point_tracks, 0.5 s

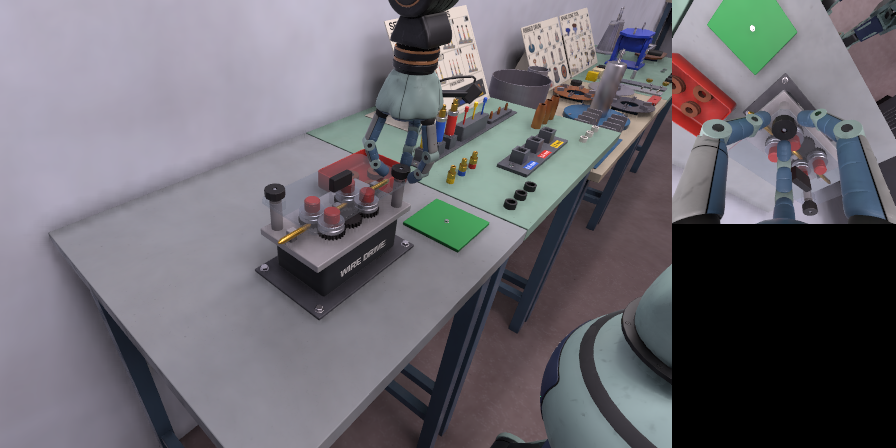R 102 -89 647, -3 81 59, -41 53 -74, 36, tips 0 -26 147, 23 13 147, -23 13 146. Base. Camera 467, 3 -81 -59
0: (410.4, 89.2, 0.576)
1: (405.4, 158.4, 0.668)
2: (394.6, 173.9, 0.626)
3: (0.000, -0.026, 0.147)
4: (0.023, 0.013, 0.147)
5: (-0.023, 0.013, 0.146)
base: (0.000, 0.000, 0.000)

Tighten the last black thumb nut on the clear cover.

0: (410.5, 89.2, 0.576)
1: (407.1, 161.1, 0.661)
2: (393.2, 171.0, 0.634)
3: (0.000, -0.020, 0.146)
4: (0.018, 0.011, 0.146)
5: (-0.016, 0.009, 0.146)
